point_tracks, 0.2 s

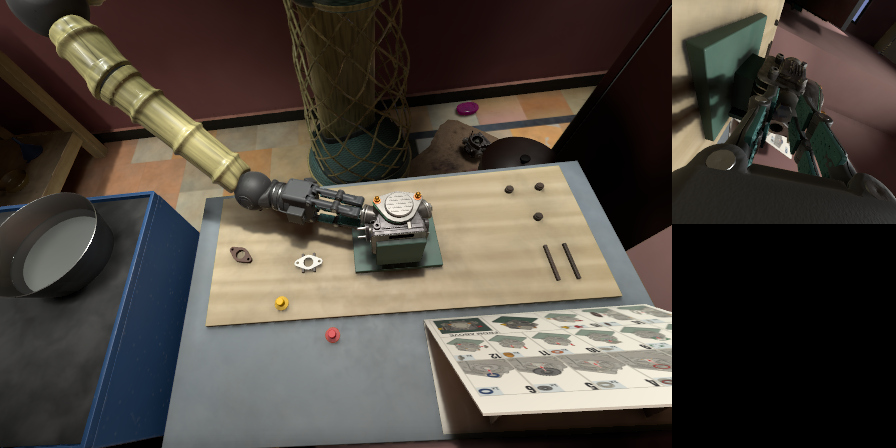R 35 -25 656, 95 21 -23, -7 -57 -82, 25. Camera 670, -10 -47 -87
0: (298.6, 199.6, 0.684)
1: (352.3, 217.3, 0.675)
2: (351.7, 204.3, 0.638)

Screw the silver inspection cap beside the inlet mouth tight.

0: (298.9, 199.8, 0.684)
1: (352.4, 215.2, 0.668)
2: (352.1, 206.9, 0.645)
